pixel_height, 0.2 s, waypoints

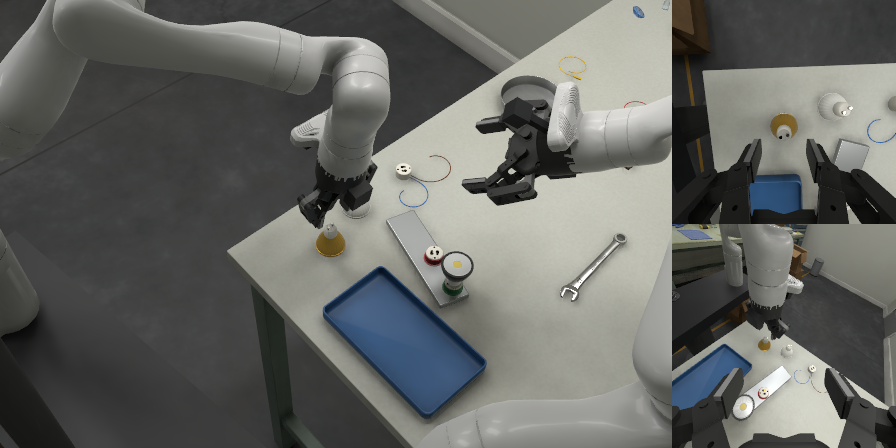R 197 797 727, -75 55 37, 27 -25 93, 85. L -4 970 773, -12 98 14, 78 0 62, 50. Camera 1073, 0 79 61, 100 0 0

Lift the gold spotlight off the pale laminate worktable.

R479155276500500500501 L332213090500500500500
